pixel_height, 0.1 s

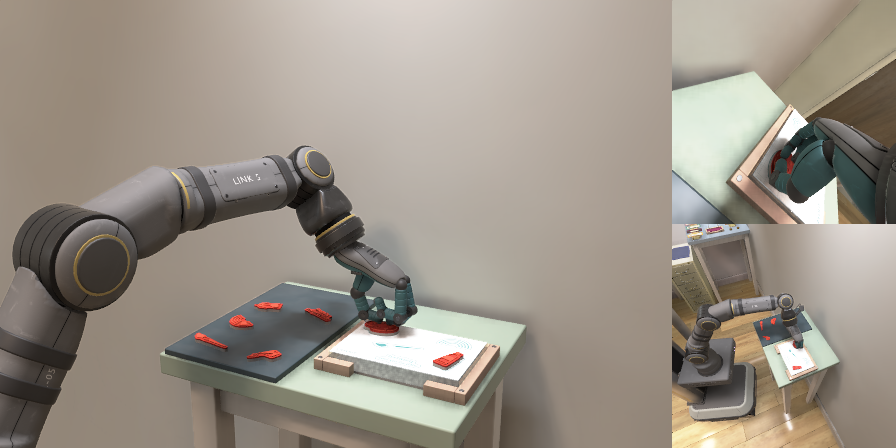R 59 356 816, 1 100 1, 88 -1 -47, 0, tips 15 31 89, 16 47 89, 5 37 62. Base. Camera 378, 0 26 97, 100 1 0

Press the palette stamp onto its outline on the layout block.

R382334012499500502501t500504499i500497500m500500498 B500500500
